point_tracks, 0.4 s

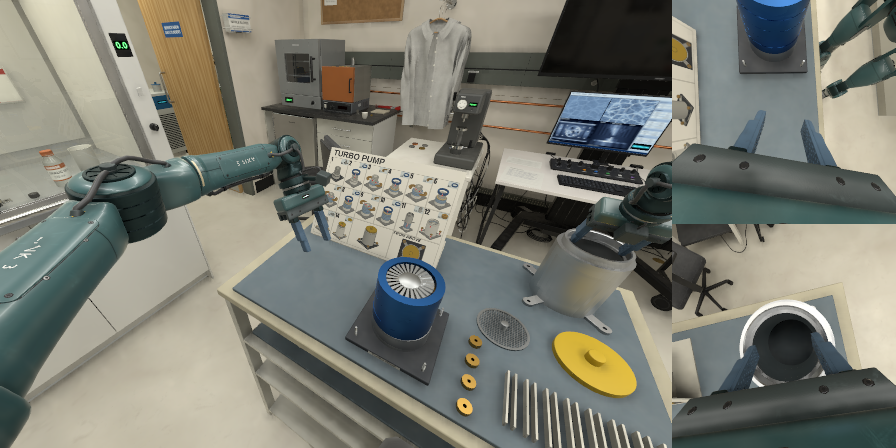R 591 42 572, 22 53 82, 85 31 -42, 74. L -46 39 594, 32 92 23, -72 39 -57, 50. Base. Head 11 34. Camera 548, 0 -82 -57
0: (639.8, 211.5, 0.473)
1: (572.9, 235.1, 0.592)
2: (626.9, 249.2, 0.552)
10: (296.9, 190.8, 0.567)
11: (303.3, 246.5, 0.574)
12: (326.5, 233.5, 0.614)
base: (0.000, 0.000, 0.000)
head: (0.200, 0.601)

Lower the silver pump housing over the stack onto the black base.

0: (638.1, 213.6, 0.476)
1: (563.9, 234.5, 0.601)
2: (634.7, 253.2, 0.549)
10: (296.9, 190.8, 0.567)
11: (303.2, 246.5, 0.574)
12: (326.5, 233.5, 0.614)
